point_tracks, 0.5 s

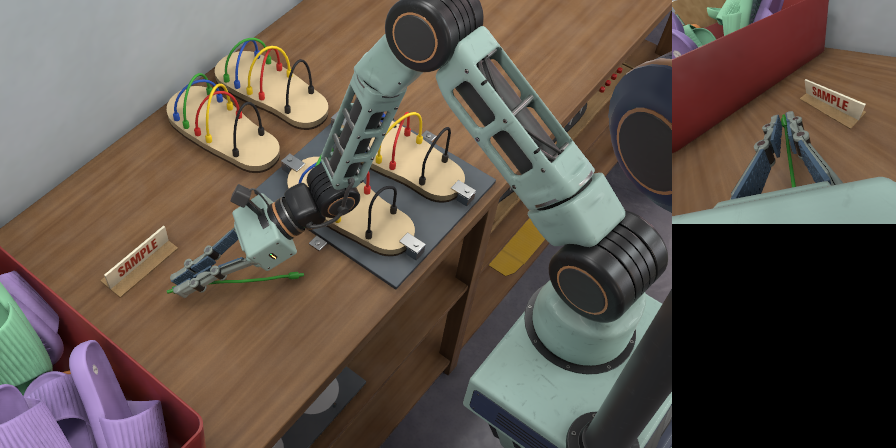R -237 91 1342, -83 51 21, -32 -75 57, 11. Base. Camera 1191, 0 -60 -80
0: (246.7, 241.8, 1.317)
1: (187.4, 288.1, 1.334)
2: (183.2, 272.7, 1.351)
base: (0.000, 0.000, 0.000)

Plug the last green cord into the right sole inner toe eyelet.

0: (252.0, 179.6, 1.282)
1: (206.1, 241.3, 1.303)
2: (202.3, 233.6, 1.317)
